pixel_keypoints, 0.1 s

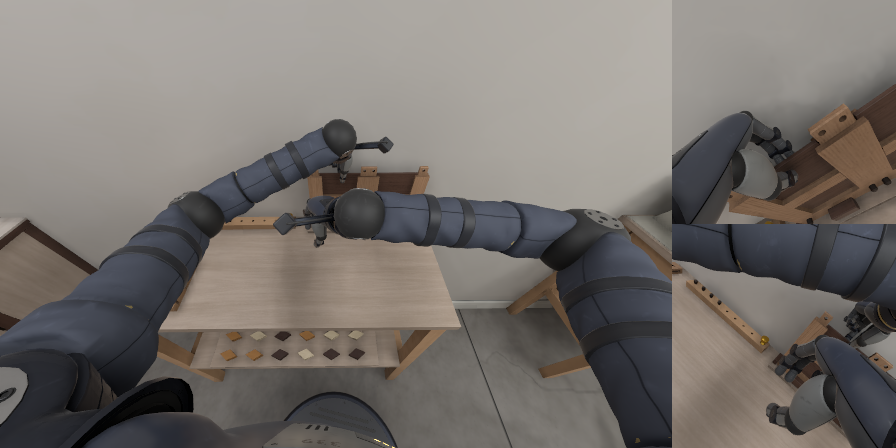R -50 21 522, -20 60 78, -30 -79 53, 35, tips 15 22 124, 24 72 125, 6 71 125, -10 40 66, -21 39 59. L 20 -144 672, -1 57 82, -1 82 -57, 8, tips 14 -34 125, 24 -57 126, 6 -57 126, -10 -42 57, -22 -41 52. Base. Head 12 47. Camera 616, 0 -68 -73

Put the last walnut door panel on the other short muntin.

R484442484475512490470478492t500500500i500500500m500500500r500500500l500500500 L507363448506426451506413460t501503500i500494500m500494500r500500502l500500502 B500500500 E501500
